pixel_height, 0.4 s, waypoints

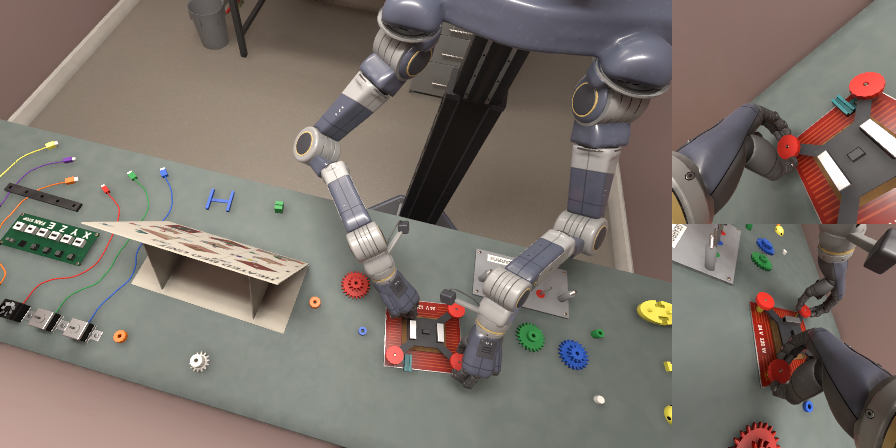R 180 874 249, 0 100 0, 74 0 -67, 35, tips 15 21 124, 24 70 125, 7 71 126, -10 40 64, -22 39 57. L 316 875 110, 0 100 0, 22 0 98, 35, tips 15 -21 124, 24 -71 126, 6 -71 125, -10 -40 64, -21 -39 58. Base. Camera 921, 3 88 47, 100 -3 0

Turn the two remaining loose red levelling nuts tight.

R396301047500570500484t503532490i498484496m499483494r500500496l501500497 L459361046500572500484t503469490i498516495m500515494r500500496l501499497 B500500500
